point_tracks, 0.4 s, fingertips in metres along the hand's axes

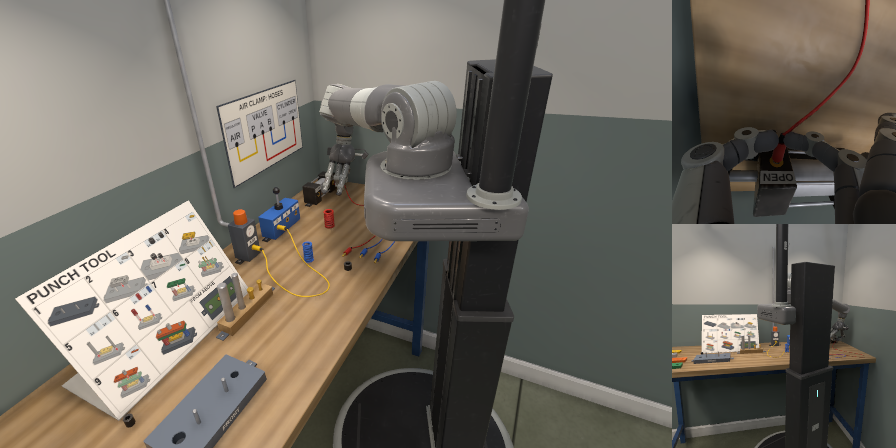R 20 -160 1600, -6 92 39, -31 35 -88, 5, tips 0 -19 157, 30 121 160, 0 10 159, -30 117 164. Base. Camera 693, -6 -87 -50
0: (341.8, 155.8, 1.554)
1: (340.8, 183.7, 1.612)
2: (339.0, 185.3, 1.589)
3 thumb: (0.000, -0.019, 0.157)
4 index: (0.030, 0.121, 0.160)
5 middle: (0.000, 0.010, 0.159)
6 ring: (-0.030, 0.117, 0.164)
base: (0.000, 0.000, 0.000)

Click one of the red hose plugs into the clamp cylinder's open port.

0: (338.5, 155.8, 1.561)
1: (337.3, 183.7, 1.616)
2: (335.8, 184.9, 1.598)
3 thumb: (0.000, -0.002, 0.149)
4 index: (0.030, 0.107, 0.170)
5 middle: (0.000, -0.014, 0.143)
6 ring: (-0.030, 0.107, 0.170)
base: (0.000, 0.000, -0.002)
